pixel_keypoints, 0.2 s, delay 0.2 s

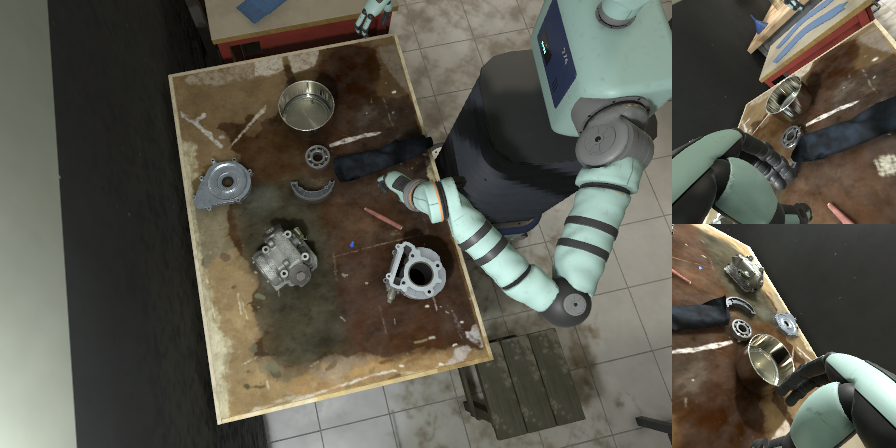R 93 -482 1099, -1 26 97, -81 57 -16, 44, tips 13 11 104, 18 68 105, 3 68 105. L 134 -72 1026, 0 26 97, 74 66 -17, 25, tips 13 -21 104, 18 -59 105, 3 -58 105. Base. Camera 1145, 1 -26 -97

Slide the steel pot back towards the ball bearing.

R544147498550190498527212497t500501500i500500500m500499500 L565423500566463500549442501t500500500i500500500m500500500 B500500500
